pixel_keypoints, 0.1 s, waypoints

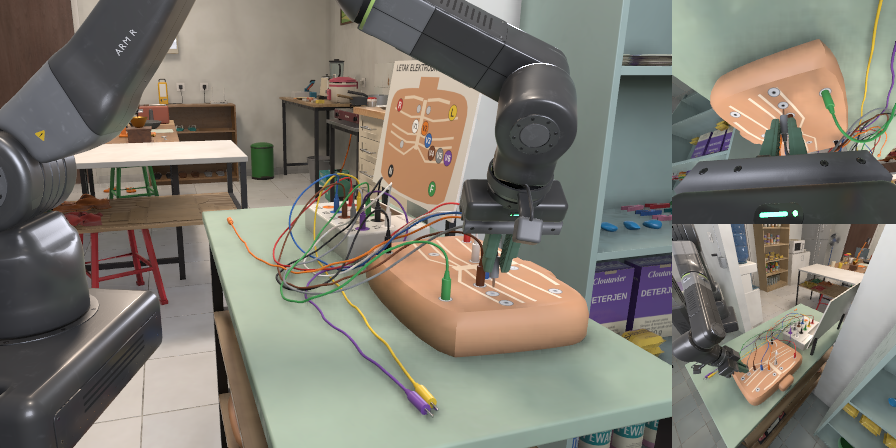R 207 48 726, 3 70 71, -100 -1 5, 10. Camera 342, 0 -96 -26

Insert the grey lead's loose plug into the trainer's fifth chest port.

R680474488667564502652563501
